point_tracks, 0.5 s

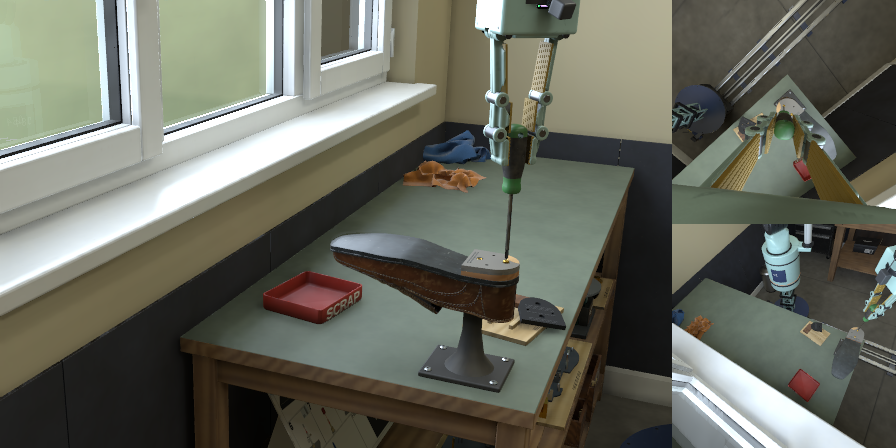R 258 -112 1281, -3 95 31, -95 7 -30, 31. Base. Camera 1429, 2 -95 -31
0: (521.3, 62.1, 1.243)
1: (529.2, 144.9, 1.288)
2: (498.0, 146.5, 1.273)
base: (0.000, 0.000, 0.000)

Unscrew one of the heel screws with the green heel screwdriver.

0: (520.6, 66.7, 1.245)
1: (519.3, 149.7, 1.285)
2: (506.7, 150.4, 1.279)
